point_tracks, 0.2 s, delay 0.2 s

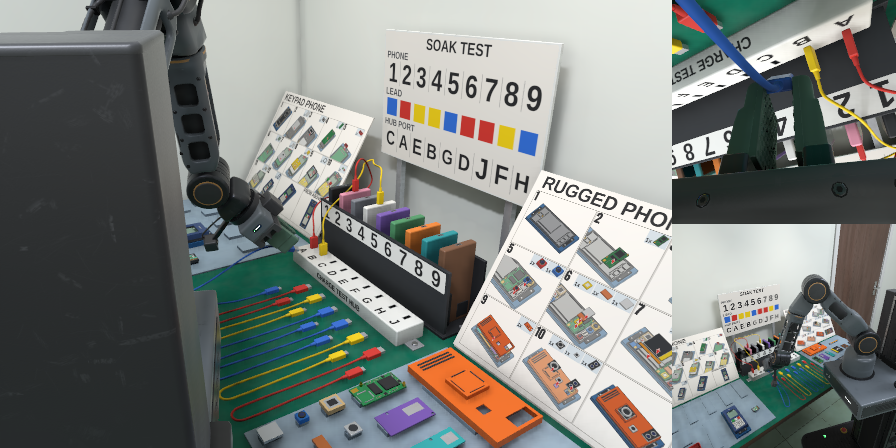R -94 28 993, 63 53 57, -29 -52 80, 15. Base. Camera 1307, 0 -92 -39
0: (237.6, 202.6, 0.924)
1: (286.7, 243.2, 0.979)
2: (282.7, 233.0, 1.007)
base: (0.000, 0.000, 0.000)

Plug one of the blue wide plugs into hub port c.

0: (253.1, 175.2, 0.917)
1: (290.4, 225.8, 0.974)
2: (290.5, 219.3, 0.990)
